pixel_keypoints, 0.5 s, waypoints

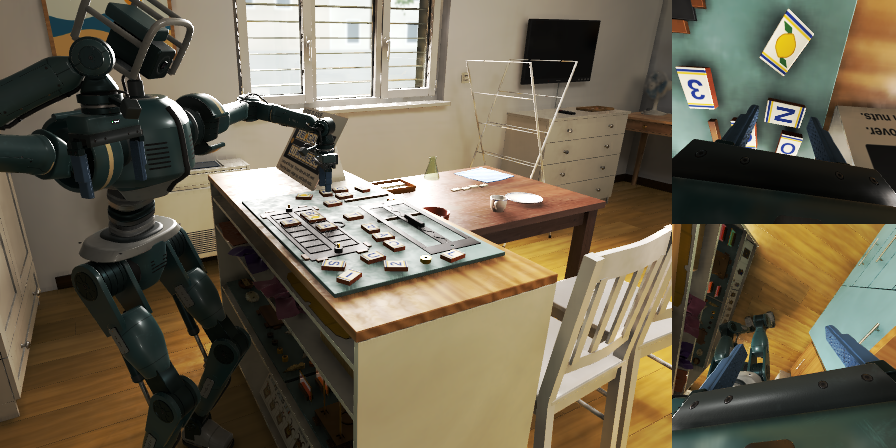R -391 -74 835, 1 93 36, -37 33 -87, 110. L -39 -139 1703, 0 94 35, -30 -33 90, 68. Base. Camera 522, 0 -93 -36

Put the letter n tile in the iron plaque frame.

R268333500 L489400505486445500492452510 B500500500
